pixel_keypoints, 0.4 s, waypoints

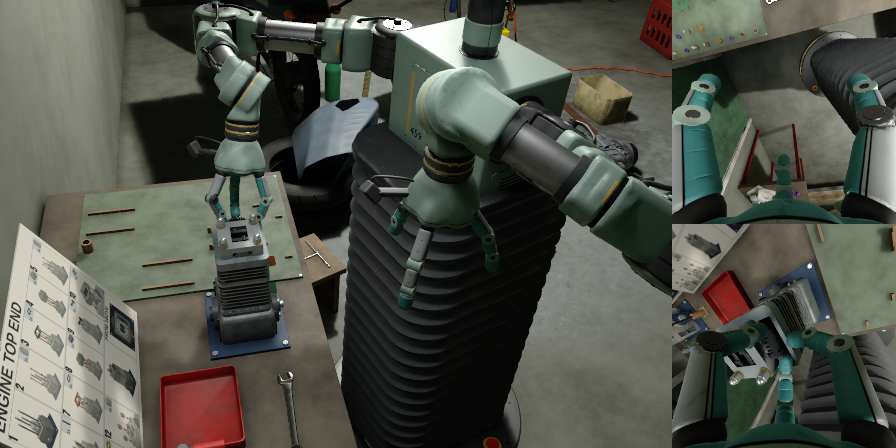R -185 -13 1202, -11 94 33, 69 -17 70, 31, tips 0 -29 146, 10 6 140, -24 17 145. L 128 51 868, -3 77 64, -51 -56 65, 142, tips 0 82 147, 71 -41 147, -71 -41 147. Base. Camera 971, 3 -77 -63

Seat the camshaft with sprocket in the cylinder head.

R396394498392492505409483496t500506499i507503504m505490498 L606448500 B500500500
